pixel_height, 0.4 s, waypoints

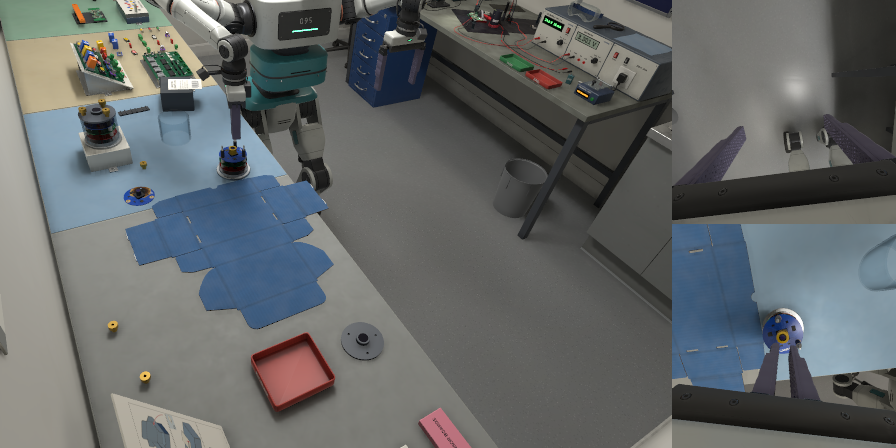R -206 812 1235, 0 100 0, -25 0 97, 16. L 277 714 1469, 0 100 0, -86 0 -51, 128. Base. Camera 948, 8 68 73, 99 -11 0

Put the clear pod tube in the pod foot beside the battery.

R204115145501500500580 L394082235500500500500
